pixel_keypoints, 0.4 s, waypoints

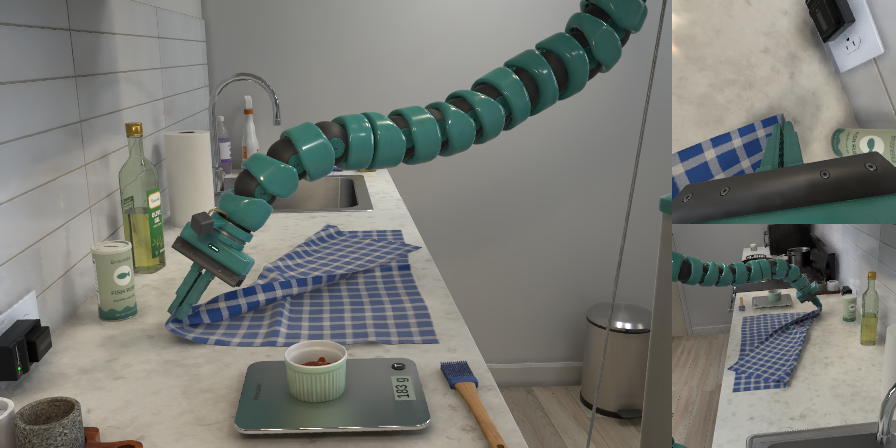R -234 127 1005, -54 84 -2, -84 -53 10, 3. Camera 1327, -2 -97 -25

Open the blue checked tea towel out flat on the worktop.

R389551511344650505335639505
